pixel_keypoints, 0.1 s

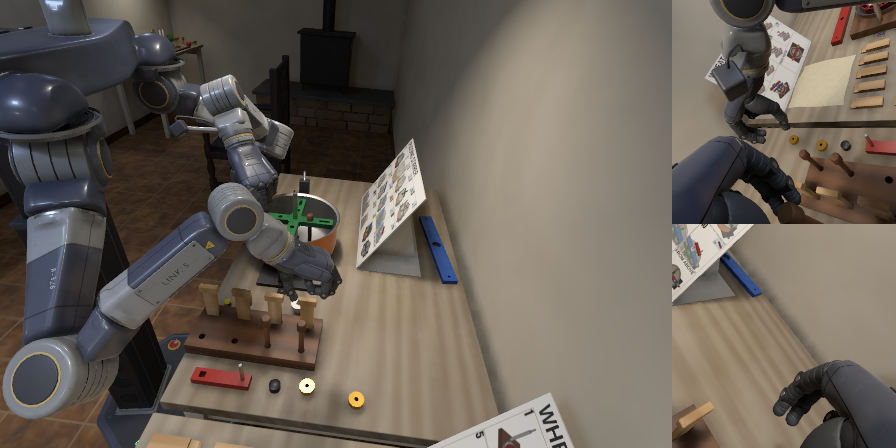R -51 128 646, -7 82 57, 95 -12 28, 40, tips 15 19 124, 23 74 125, 6 74 125, -10 40 66, -21 39 59. L -176 -21 713, -6 82 57, -61 -48 63, 13, tips 15 -31 124, 24 -60 126, 6 -59 125, -10 -42 58, -22 -41 53. Base. Camera 696, 7 -82 -57

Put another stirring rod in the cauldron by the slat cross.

R467552549450624545483618542t500500500i500500500m500500500r500500499l500500500 L421376540422452531427458544t500492498i499504498m500502499r500500500l500500500 B500500500
